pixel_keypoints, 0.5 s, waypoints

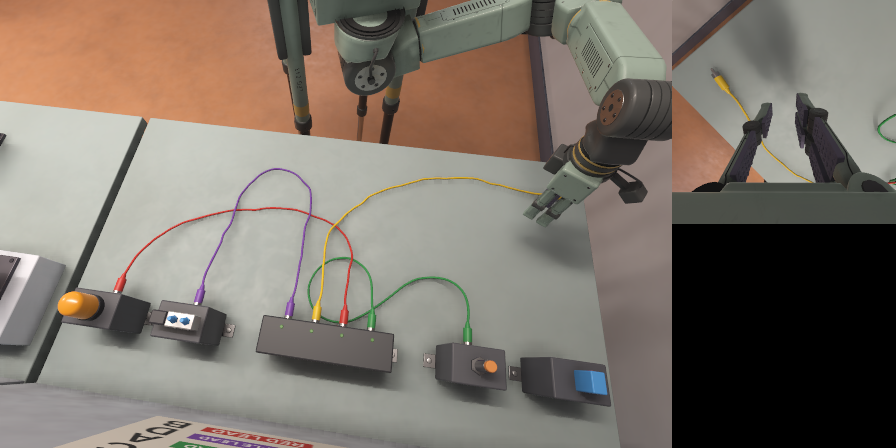R 388 -31 626, 7 43 90, -65 71 -28, 30. Base. Camera 677, -1 -38 -93

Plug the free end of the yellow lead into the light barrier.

R760375583724416573721447569
